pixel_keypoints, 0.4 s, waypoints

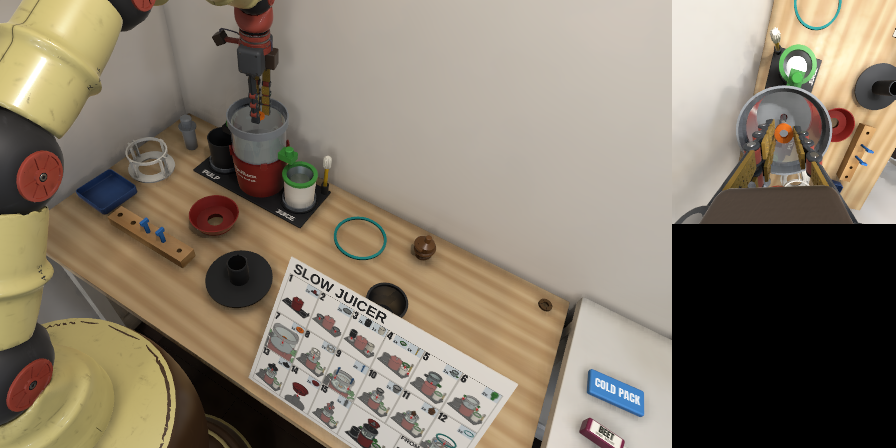R -188 -274 1038, -10 62 77, -21 75 -63, 28. Base. Camera 904, 9 -62 -78

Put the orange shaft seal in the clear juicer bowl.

R423294541426349534421363540 B500500500
